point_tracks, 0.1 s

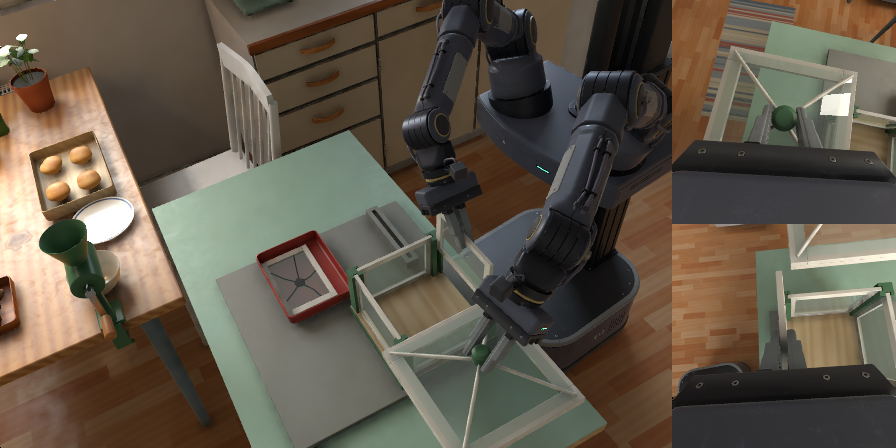R 244 31 1189, 35 92 18, -89 39 -24, 7. L 226 208 978, -41 83 38, -55 -56 62, 29. Camera 1131, -11 -68 -72
0: (443.2, 180.7, 1.167)
1: (469.4, 236.6, 1.193)
2: (457.3, 242.3, 1.186)
10: (519.3, 295.6, 0.932)
11: (468.4, 345.0, 0.993)
12: (490.2, 366.6, 0.963)

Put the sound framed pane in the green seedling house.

0: (442.7, 196.1, 1.196)
1: (466.7, 251.1, 1.221)
2: (457.9, 255.2, 1.216)
10: (519.3, 295.3, 0.932)
11: (474.7, 350.9, 0.984)
12: (483.7, 359.9, 0.971)
